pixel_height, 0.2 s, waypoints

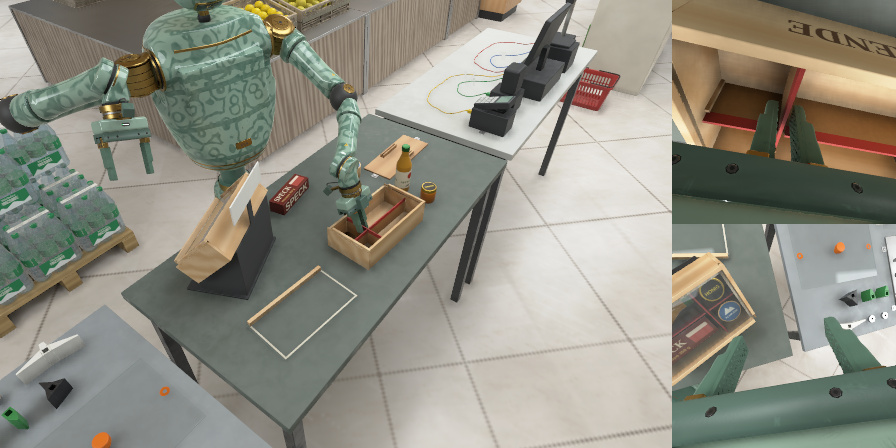R -487 605 846, 12 86 -49, -59 -34 -74, 80. L 65 959 1027, 26 94 -23, 67 0 74, 14. Base. Camera 1020, -1 68 74, 100 2 0

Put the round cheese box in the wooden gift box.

R131171415501499500499 L361213108500499500500 B500500500
